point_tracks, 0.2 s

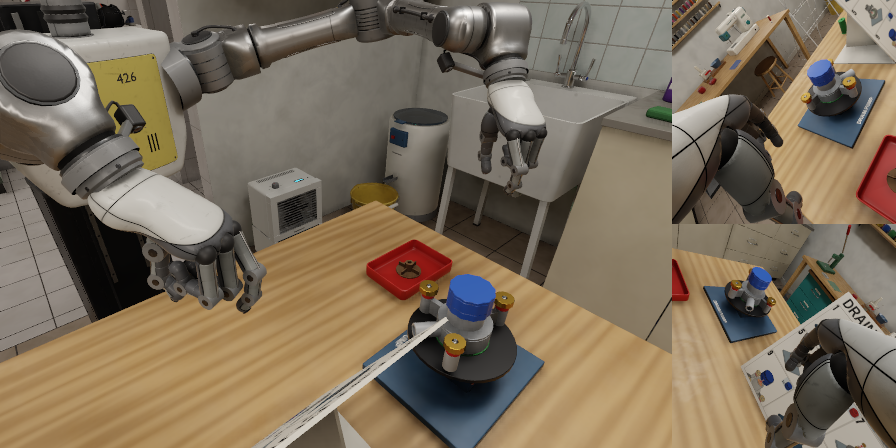R -131 77 412, 0 85 53, 97 14 -22, 38, tips 13 13 128, 16 89 129, 6 47 80, -11 43 71. L 259 -73 635, -1 85 53, -18 -52 83, 38, tips 13 -13 128, 16 -88 129, 6 -47 80, -11 -44 71. Base. Camera 477, 0 -85 -53
0: (187.0, 194.9, 0.348)
1: (185.3, 291.3, 0.418)
2: (235.0, 301.3, 0.406)
3: (0.013, 0.013, 0.128)
4: (0.016, 0.089, 0.129)
5: (0.006, 0.047, 0.080)
6: (-0.011, 0.043, 0.071)
10: (513.7, 102.8, 0.571)
11: (486.3, 170.2, 0.660)
12: (505.1, 185.7, 0.611)
13: (0.013, -0.013, 0.128)
14: (0.016, -0.088, 0.129)
15: (0.006, -0.047, 0.080)
16: (-0.011, -0.044, 0.071)
base: (0.000, 0.000, 0.000)

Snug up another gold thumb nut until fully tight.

done
